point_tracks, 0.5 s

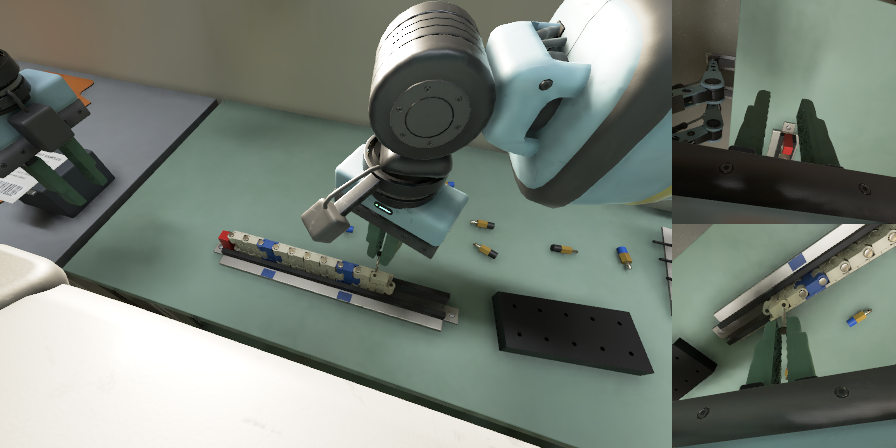R 55 32 353, -1 58 82, -79 -50 35, 7. L -326 -49 376, 0 58 81, 31 -78 55, 26. Base. Head 17 54. Camera 433, 0 -58 -81
0: (399.4, 180.5, 0.255)
1: (390.1, 255.8, 0.348)
2: (371.2, 243.8, 0.358)
10: (-6.8, 98.1, 0.278)
11: (95.8, 172.5, 0.388)
12: (67.6, 197.8, 0.363)
base: (0.000, 0.000, 0.000)
head: (0.302, 0.949)

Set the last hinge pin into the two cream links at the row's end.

0: (397.7, 188.6, 0.265)
1: (386.7, 258.1, 0.360)
2: (373.2, 249.4, 0.367)
10: (-7.3, 98.1, 0.278)
11: (95.4, 172.6, 0.388)
12: (67.2, 197.8, 0.363)
head: (0.301, 0.947)
